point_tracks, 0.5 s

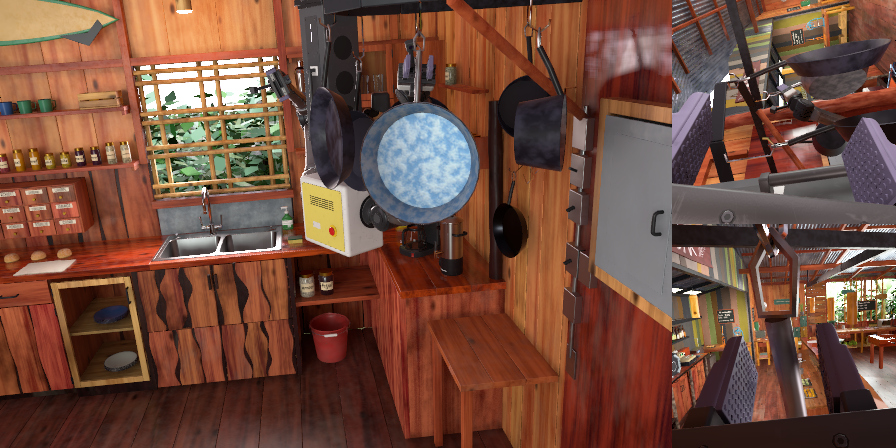R 205 -394 1376, -4 -17 -98, -100 -5 5, 45. L -213 -508 2046, 6 32 -95, 43 85 31, 94. Base. Camera 1352, -7 -95 -30
0: (413.6, 83.4, 1.494)
1: (431.5, 63.7, 1.374)
2: (405.1, 62.7, 1.378)
10: (278.0, 81.8, 2.160)
11: (284.0, 98.6, 2.064)
12: (269.6, 69.8, 2.029)
base: (0.000, 0.000, 0.000)

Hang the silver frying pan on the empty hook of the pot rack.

0: (412.1, 88.0, 1.528)
1: (433.5, 69.3, 1.407)
2: (400.0, 68.0, 1.412)
10: (278.0, 81.7, 2.160)
11: (284.0, 98.5, 2.064)
12: (269.6, 69.7, 2.029)
